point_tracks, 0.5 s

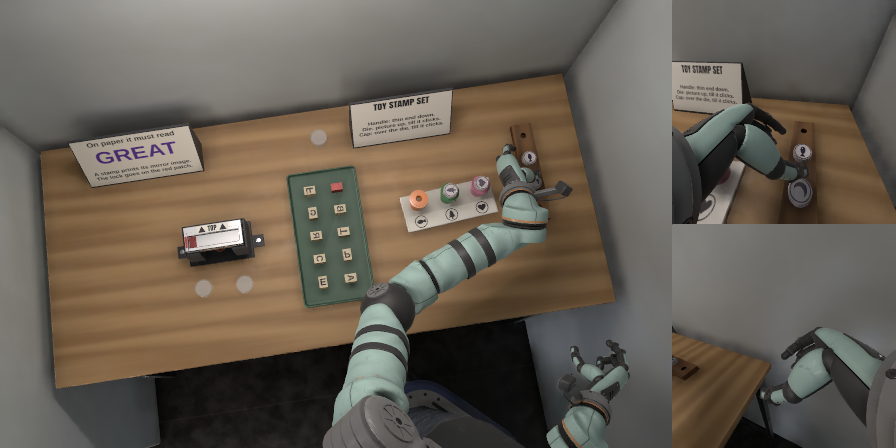R 443 214 1244, -11 -53 84, 99 -17 2, 32, tips 13 9 104, 12 70 106, 6 37 62. L 367 -123 1410, 54 -24 81, 64 74 -21, 35, tips 13 -7 105, 12 -72 105, 6 -37 62. Base. Camera 2205, -2 -22 -98
0: (623.4, 398.2, 1.143)
1: (577.7, 349.9, 1.244)
2: (607.3, 344.6, 1.245)
3: (0.013, 0.009, 0.104)
4: (0.012, 0.070, 0.106)
5: (0.006, 0.037, 0.062)
10: (501.2, 171.1, 1.314)
11: (532.9, 170.0, 1.405)
12: (513.4, 149.7, 1.416)
13: (0.013, -0.007, 0.105)
14: (0.012, -0.072, 0.105)
15: (0.006, -0.037, 0.062)
base: (0.000, 0.000, 0.000)

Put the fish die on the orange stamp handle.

0: (623.5, 398.1, 1.143)
1: (577.8, 349.8, 1.244)
2: (607.4, 344.5, 1.245)
4: (0.013, 0.070, 0.106)
10: (505.9, 168.5, 1.334)
11: (534.6, 165.2, 1.426)
12: (519.3, 149.4, 1.435)
13: (0.013, -0.015, 0.105)
14: (0.012, -0.063, 0.105)
15: (0.006, -0.037, 0.061)
